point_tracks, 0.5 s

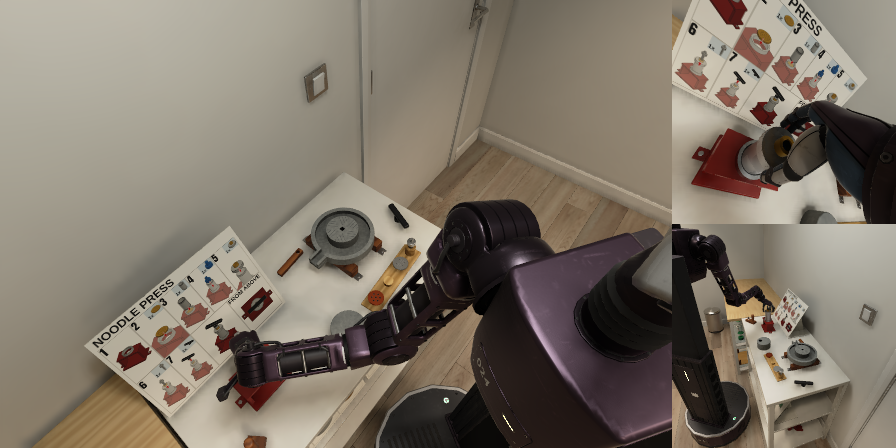R -209 317 941, 7 59 80, -57 -64 52, 63, tips 12 1 105, 20 78 105, 5 77 105, -8 33 50, -18 34 45. Base. Camera 1097, -7 -59 -80
0: (232.4, 339.1, 0.844)
1: (254.5, 372.1, 0.919)
2: (238.4, 343.4, 0.962)
3: (0.012, 0.001, 0.105)
4: (0.020, 0.078, 0.105)
5: (0.005, 0.077, 0.105)
6: (-0.008, 0.033, 0.050)
7: (-0.018, 0.034, 0.045)
base: (0.000, 0.000, 0.000)

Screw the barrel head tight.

0: (232.8, 339.5, 0.844)
1: (264.8, 353.6, 0.943)
2: (228.8, 361.7, 0.938)
3: (0.012, 0.000, 0.105)
5: (0.005, 0.079, 0.105)
6: (-0.008, 0.034, 0.055)
7: (-0.018, 0.033, 0.048)
